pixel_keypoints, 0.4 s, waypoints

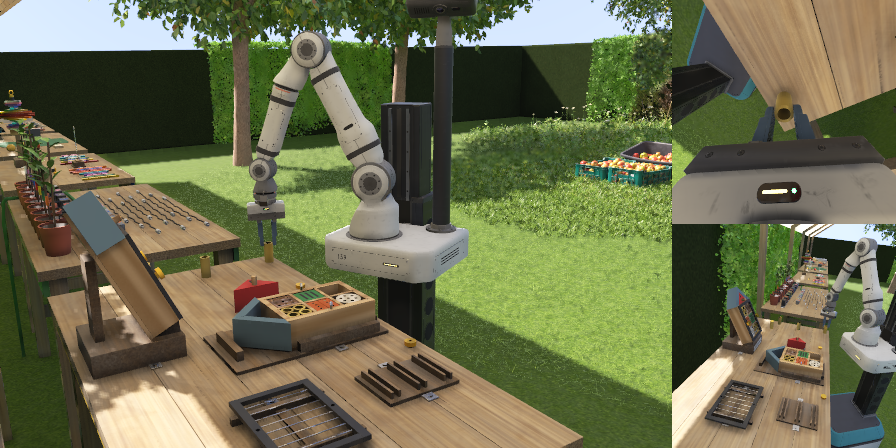R -207 53 1918, 4 97 25, -99 8 -14, 26. Base. Camera 594, -2 -97 -25

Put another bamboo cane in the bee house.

R427447468433505468426506469 B500500500
